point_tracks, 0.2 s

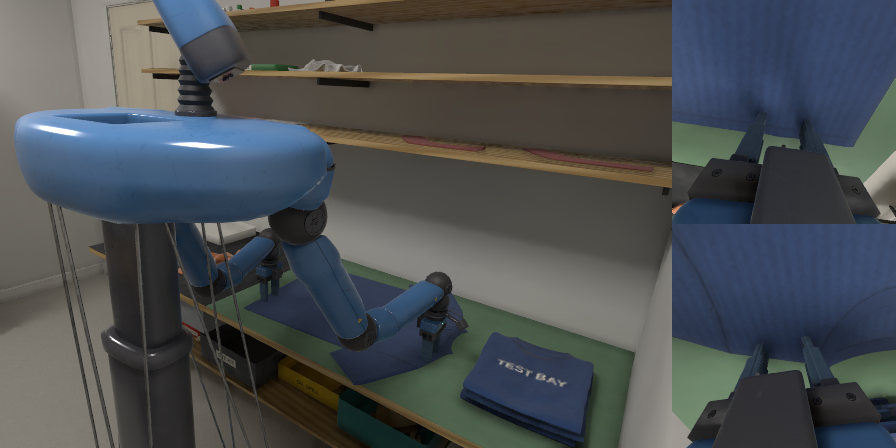R 282 386 1305, -4 95 29, 54 -23 81, 50. L -247 265 1620, -4 95 29, -54 23 -81, 49. Base. Camera 758, 4 -95 -30
0: (433.5, 316.1, 1.269)
1: (424.9, 357.4, 1.276)
2: (433.3, 346.4, 1.333)
10: (268.6, 264.2, 1.584)
11: (262.4, 297.5, 1.592)
12: (274.7, 290.9, 1.648)
base: (0.000, 0.000, 0.000)

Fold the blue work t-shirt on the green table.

0: (433.4, 317.2, 1.271)
1: (424.7, 358.5, 1.277)
2: (433.2, 347.5, 1.334)
10: (268.6, 265.3, 1.586)
11: (262.5, 298.6, 1.593)
12: (274.8, 291.9, 1.649)
